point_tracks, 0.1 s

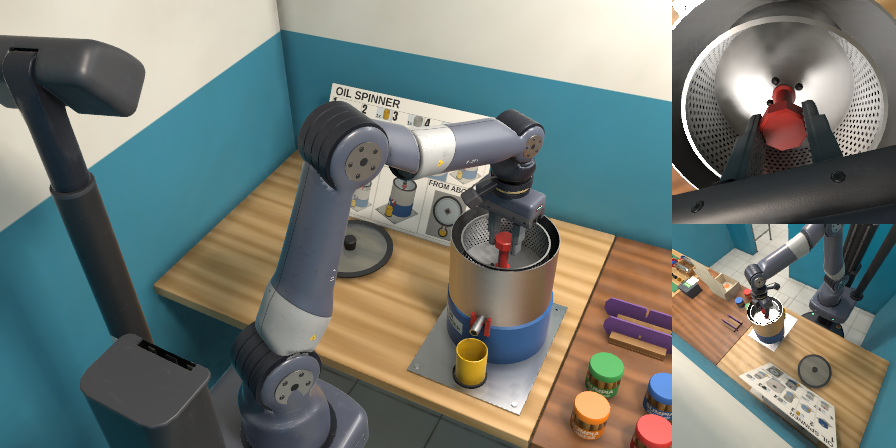R 302 33 1251, 7 77 64, -72 -40 57, 34. Base. Camera 1065, -7 -77 -63
0: (509.5, 187.5, 1.175)
1: (516.9, 247.5, 1.236)
2: (491.2, 235.0, 1.267)
base: (0.000, 0.000, 0.000)

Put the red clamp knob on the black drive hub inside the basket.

0: (509.7, 187.4, 1.175)
1: (509.1, 243.7, 1.246)
2: (499.0, 238.6, 1.258)
